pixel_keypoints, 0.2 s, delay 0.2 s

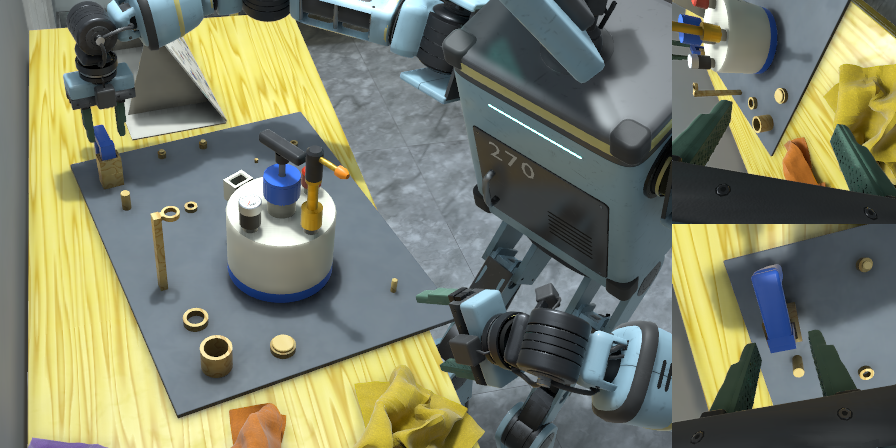R -417 -168 1599, -6 75 66, 89 -26 38, 44. L 137 142 1168, -52 3 85, 34 92 18, 90. Base. Camera 1911, 6 -74 -67

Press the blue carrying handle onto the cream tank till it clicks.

R262286506253378504287367504 L662670500 B500500500
